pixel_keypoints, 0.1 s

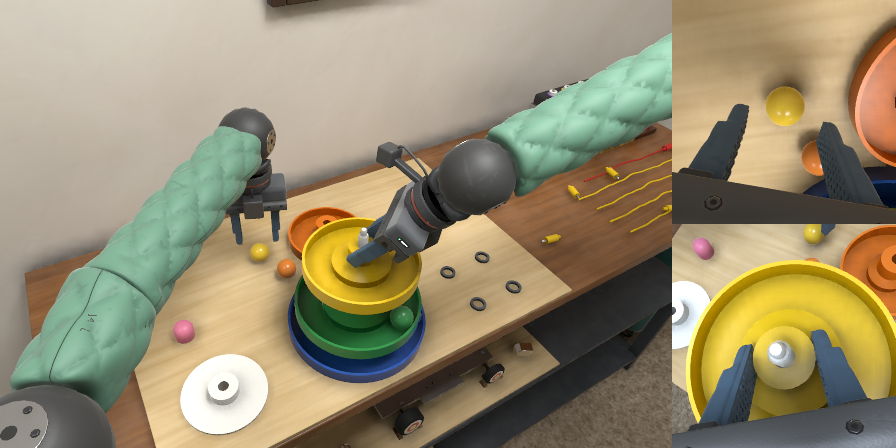R 39 33 709, -60 42 68, 36 -62 70, 43. L -144 20 890, -3 74 67, 99 -8 13, 54. Camera 686, 3 -74 -67

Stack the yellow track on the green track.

R580507536518574538529539526 L416458525442529523402534523
